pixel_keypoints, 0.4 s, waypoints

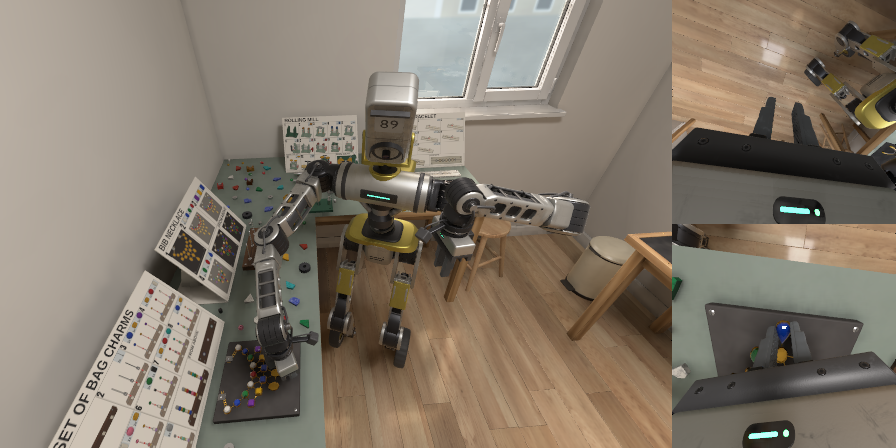R -124 400 847, 12 74 66, 41 57 -71, 18. L 261 106 756, 0 78 63, -18 -62 77, 24. Base. Camera 877, -1 -78 -63

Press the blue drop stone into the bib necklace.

R444685502453708497456722506 L616509497600554498608574498 B500500500
